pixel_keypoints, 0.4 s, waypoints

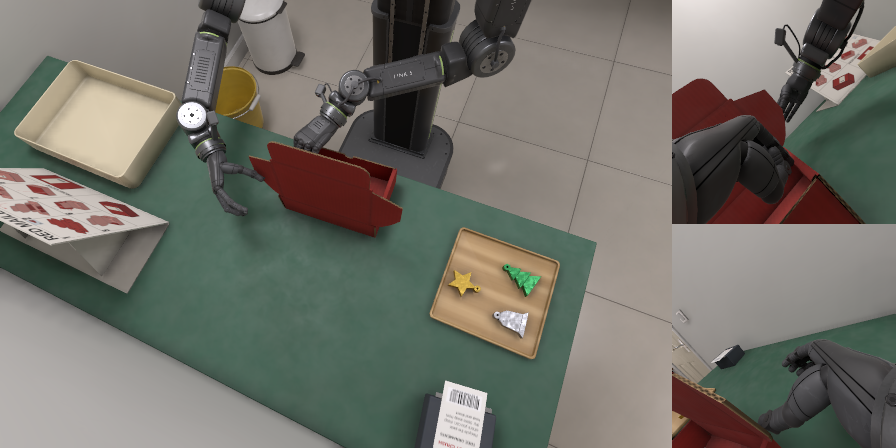R -182 -66 838, 89 42 16, -37 88 -29, 67, tips 13 1 105, 17 80 105, 3 81 105, -11 82 102, -24 84 88. L -85 -148 911, -32 69 65, 61 -38 70, 0, tips 18 -37 68, 14 -42 105, 5 -36 62, -8 -34 55, -19 -32 50. Base. Camera 869, -9 -35 -93

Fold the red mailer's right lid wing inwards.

R378399512436415508423457514t499510500i500491500m500492500r500493500l500503498 L478342510468406511462409511t500500501i506525486m500500500r500500500l500500500 B500500500
